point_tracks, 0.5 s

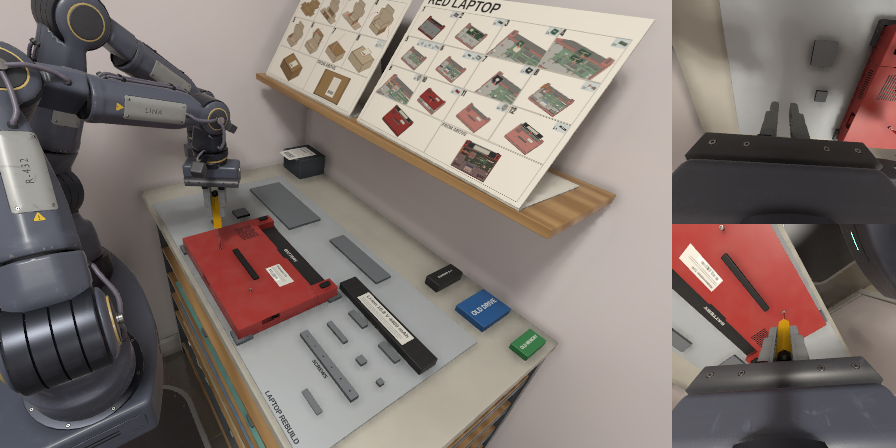R -274 -31 845, -10 83 55, -99 -2 -13, 16. L -371 -123 1052, -10 83 55, 58 50 -64, 15. Base. Camera 620, 10 -83 -55
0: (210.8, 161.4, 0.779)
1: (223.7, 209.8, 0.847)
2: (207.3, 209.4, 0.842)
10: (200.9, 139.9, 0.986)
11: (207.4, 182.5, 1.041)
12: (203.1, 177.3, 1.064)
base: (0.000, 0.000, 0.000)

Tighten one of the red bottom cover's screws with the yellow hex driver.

0: (211.9, 160.8, 0.779)
1: (218.8, 206.7, 0.853)
2: (214.3, 211.0, 0.837)
10: (200.8, 139.9, 0.986)
11: (207.3, 182.5, 1.041)
12: (203.0, 177.3, 1.064)
